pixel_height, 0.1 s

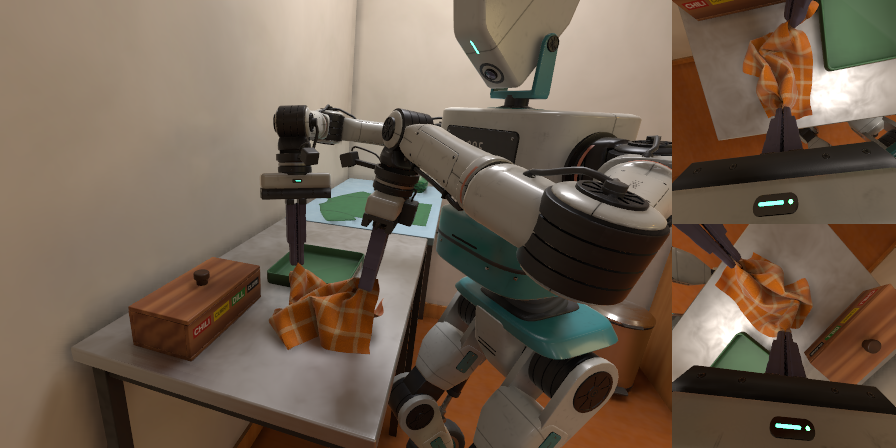R -65 288 659, 5 99 -16, -96 0 -27, 2. L 67 288 571, -16 99 5, 33 1 94, 2. Base. Camera 396, 1 31 95, 100 -4 0

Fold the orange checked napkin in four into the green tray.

R293241137501503500502 L356267136499516498502
